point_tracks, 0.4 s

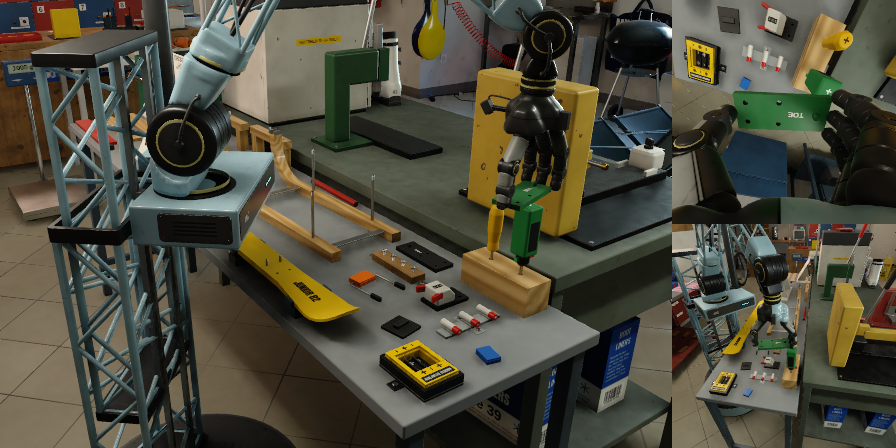R 352 -70 1231, -1 91 41, 66 -30 69, 124, tips 0 -77 176, 30 70 178, 0 71 178, -30 70 178. Base. Camera 722, 0 -92 -40
0: (531.8, 122.5, 1.183)
1: (504.8, 195.7, 1.182)
2: (540.7, 175.6, 1.281)
3: (0.000, -0.077, 0.176)
4: (0.030, 0.070, 0.178)
5: (0.000, 0.071, 0.178)
6: (-0.030, 0.070, 0.178)
base: (0.000, 0.000, 0.000)

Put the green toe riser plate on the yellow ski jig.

0: (530.7, 121.8, 1.183)
1: (506.0, 193.8, 1.187)
2: (538.3, 175.8, 1.276)
3: (0.000, -0.057, 0.178)
4: (0.030, 0.060, 0.179)
5: (0.000, 0.060, 0.179)
6: (-0.030, 0.060, 0.179)
base: (-0.109, -0.005, 0.097)
